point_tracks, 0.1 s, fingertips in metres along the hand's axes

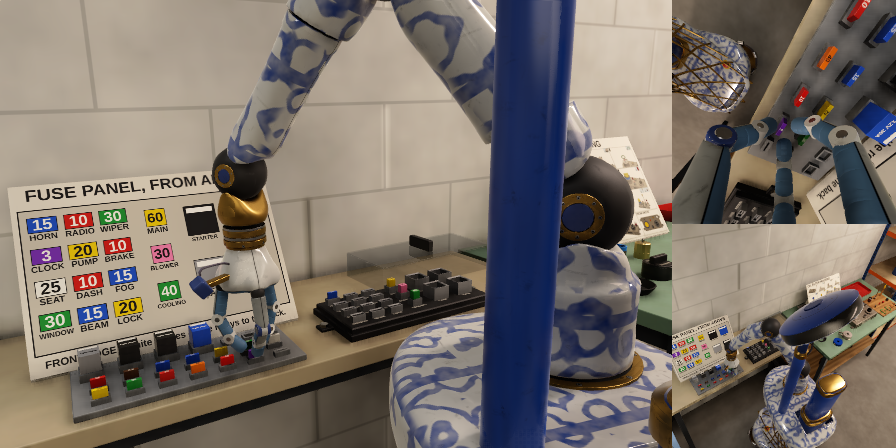R -122 174 759, 4 97 23, -47 -18 86, 19, tips 0 -17 146, 15 9 146, -15 9 147. Base. Camera 376, -3 -97 -22
0: (246.1, 263.5, 0.731)
1: (256.6, 346.4, 0.742)
2: (248.0, 336.3, 0.775)
3 thumb: (0.000, -0.017, 0.146)
4 index: (0.015, 0.009, 0.146)
5 middle: (-0.015, 0.009, 0.147)
base: (0.000, 0.000, 0.000)

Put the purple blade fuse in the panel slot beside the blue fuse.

0: (246.3, 267.1, 0.733)
1: (255.8, 348.7, 0.746)
2: (248.9, 340.5, 0.773)
3 thumb: (0.000, -0.013, 0.146)
4 index: (0.011, 0.007, 0.146)
5 middle: (-0.011, 0.006, 0.147)
